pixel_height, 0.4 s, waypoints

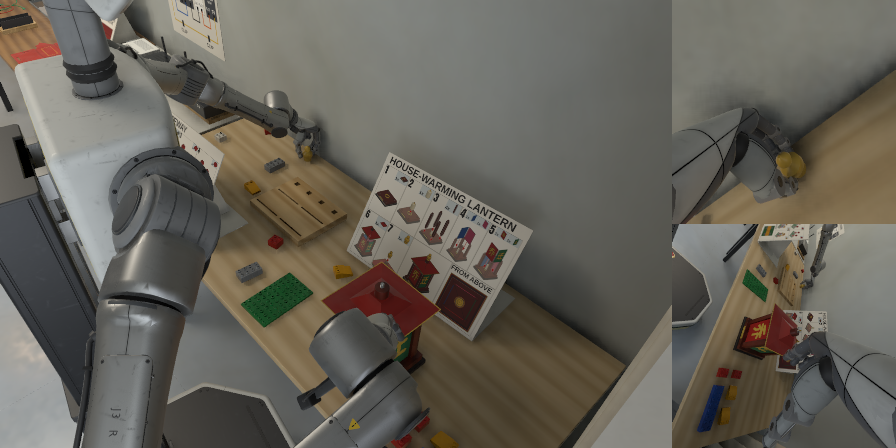R 96 697 436, 52 85 -4, -17 15 97, 104, tips 9 -10 133, 25 112 135, 7 113 135, -11 113 131. L -87 1006 1491, -2 100 0, -77 -2 -64, 25, tips 14 -22 134, 26 -66 136, 6 -60 132, -11 -43 71. Base. Camera 1031, 1 67 74, 100 -1 0

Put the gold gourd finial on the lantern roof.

R395372333t500500500i500500500 L309152023497502503482t502476495i498513496m500504499r500500495 B500500500
